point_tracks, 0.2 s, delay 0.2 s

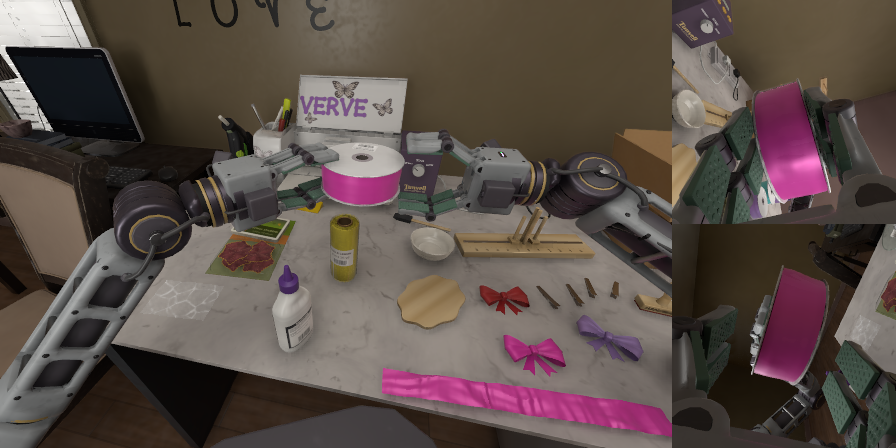R 111 -73 425, -99 -9 13, 0 80 60, 86. L -24 -81 436, 83 -33 46, 1 -80 -59, 46. Camera 512, 0 -80 -60
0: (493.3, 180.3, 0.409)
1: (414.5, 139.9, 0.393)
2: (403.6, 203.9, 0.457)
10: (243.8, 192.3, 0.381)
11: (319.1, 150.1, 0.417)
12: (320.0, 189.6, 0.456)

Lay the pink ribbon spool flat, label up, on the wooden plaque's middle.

0: (476.1, 179.8, 0.415)
1: (397.7, 139.9, 0.399)
2: (389.2, 203.1, 0.462)
10: (243.8, 192.3, 0.381)
11: (319.2, 155.2, 0.421)
12: (320.0, 185.0, 0.451)
